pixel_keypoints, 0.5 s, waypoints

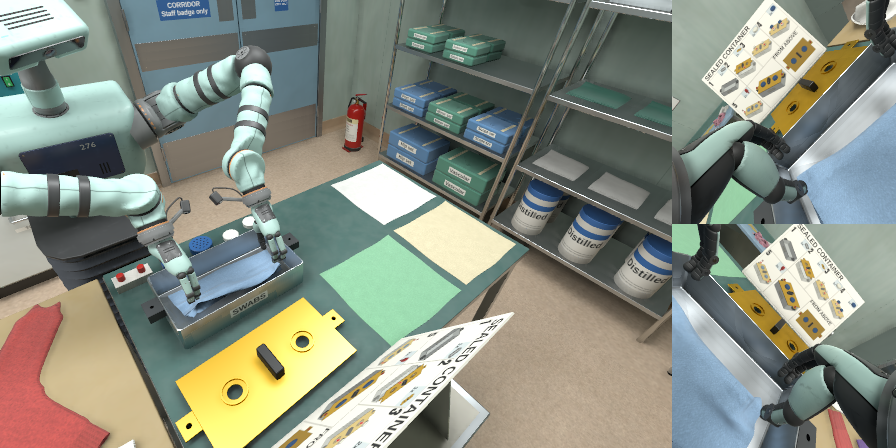R -303 132 728, -3 79 62, 65 48 -59, 40, tips 12 13 105, 18 66 106, 4 66 105. L -153 64 822, -3 79 61, -65 -48 59, 40, tips 12 -13 104, 18 -66 105, 4 -66 105. Base. Camera 1517, 6 -76 -65

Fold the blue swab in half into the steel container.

R343551550351599545363625541t500500500i500500500m500500500 L429500537427550534442571529t500500500i500500500m500500500 B500500500
